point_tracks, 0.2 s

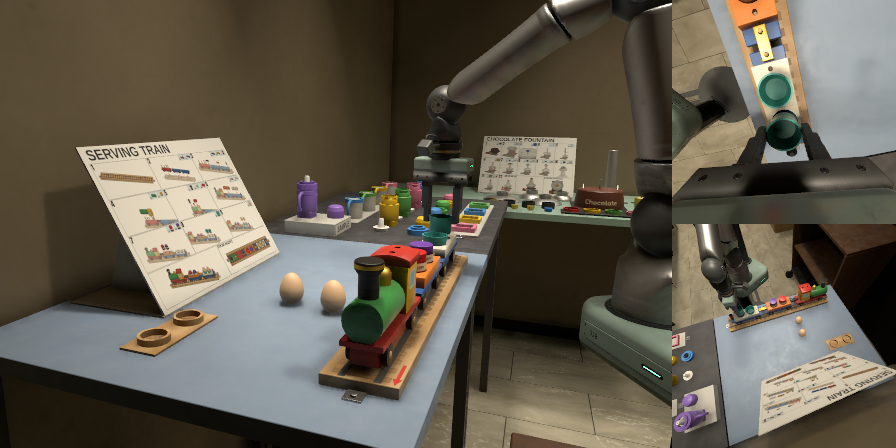R 216 -15 1068, -1 98 20, -86 -11 49, 49. Camera 318, 1 -98 -20
0: (442.9, 156.9, 1.045)
1: (456.6, 217.4, 1.051)
2: (424.3, 214.1, 1.085)

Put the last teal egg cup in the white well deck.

0: (442.9, 157.7, 1.045)
1: (455.8, 218.1, 1.053)
2: (424.9, 214.9, 1.085)
